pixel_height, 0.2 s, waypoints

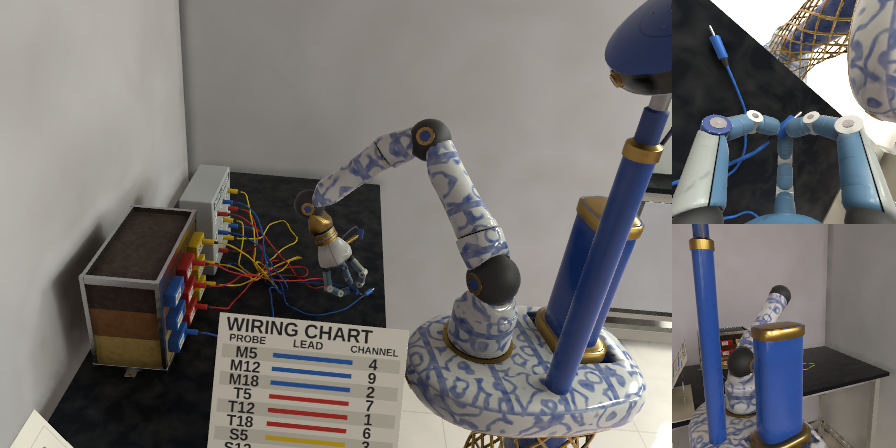R 108 902 1217, 48 86 -18, 3 -22 -97, 10, tips 0 -14 132, 10 6 130, -12 8 132. Base. Camera 990, 4 50 86, 100 -7 0

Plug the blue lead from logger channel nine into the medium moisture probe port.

R350293102499517499490t500502499i499500500m504496497 B500500500
